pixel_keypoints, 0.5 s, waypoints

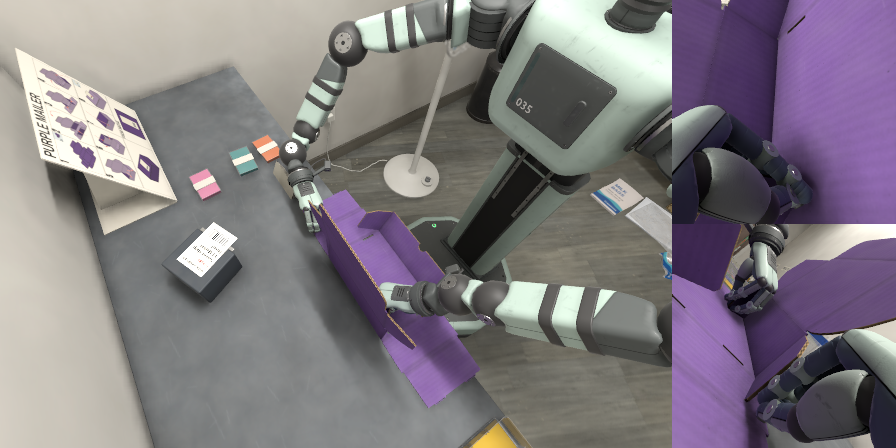R -41 7 816, 18 89 41, 27 36 -89, 0, tips 12 35 104, 18 42 105, 3 41 105, -10 42 102. L 113 185 723, -9 60 79, 92 36 -16, 0, tips 6 -32 103, 16 -25 97, 3 -41 104, -10 -40 101. Base. Camera 1510, 0 -50 -86

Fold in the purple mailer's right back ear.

R497453461504510490509517485t501504499i499498499m500500500r500500500 L561586515553624513545619513t513461475i499505496m501513493r501503499 B500500500
